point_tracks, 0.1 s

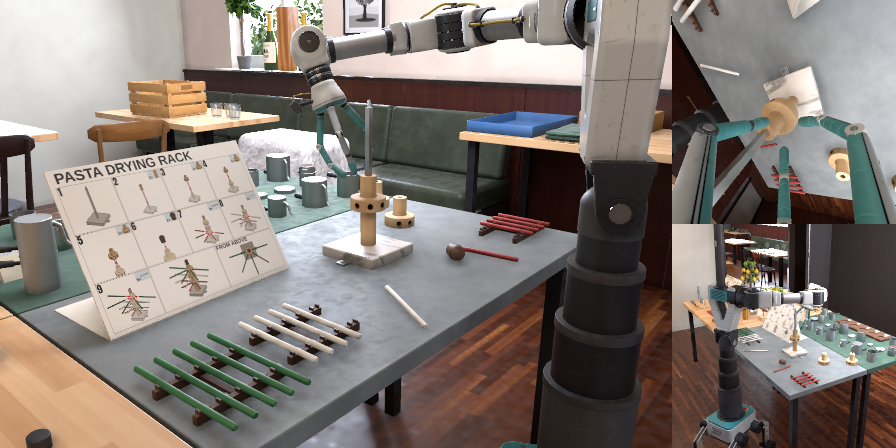R 41 -125 1350, 36 93 5, 8 -9 99, 50, tips 0 -32 199, 28 15 199, -27 16 199. Base. Camera 470, -1 -96 -29
0: (334.2, 117.3, 1.344)
1: (352.3, 167.4, 1.315)
2: (354.0, 167.6, 1.385)
3: (0.000, -0.032, 0.199)
4: (0.028, 0.015, 0.199)
5: (-0.027, 0.016, 0.199)
base: (0.000, 0.000, 0.000)

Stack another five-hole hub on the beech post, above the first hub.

0: (342.1, 117.1, 1.378)
1: (357.2, 167.5, 1.353)
2: (358.3, 166.7, 1.425)
3: (0.000, -0.032, 0.200)
4: (0.028, 0.016, 0.200)
5: (-0.028, 0.017, 0.199)
